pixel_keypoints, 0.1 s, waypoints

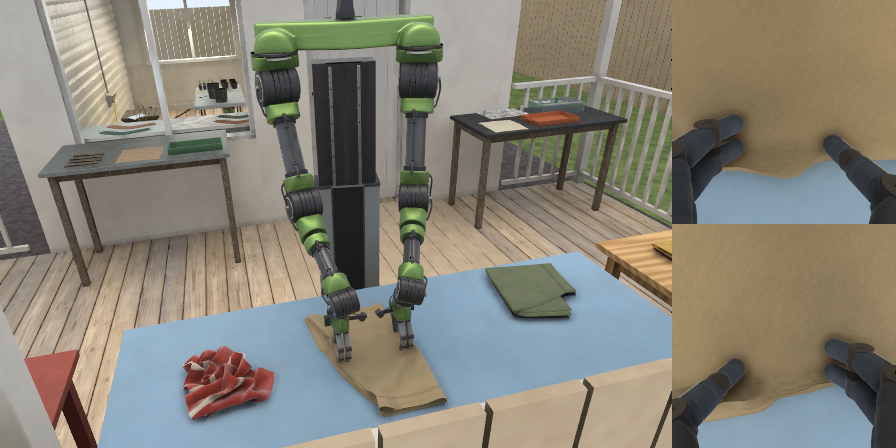R 14 391 1518, 4 89 45, 23 43 -87, 68, tips 0 -43 146, 12 43 147, -12 43 146. L 207 362 1557, 4 89 45, -24 -43 87, 69, tips 0 43 145, 12 -43 146, -12 -43 147. Base. Camera 1857, -4 -89 -45

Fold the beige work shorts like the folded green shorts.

R502639501501676493506694509t500516498i500487499m500487499 L563622501559657494566675509t500484498i500513499m500513499 B500500500
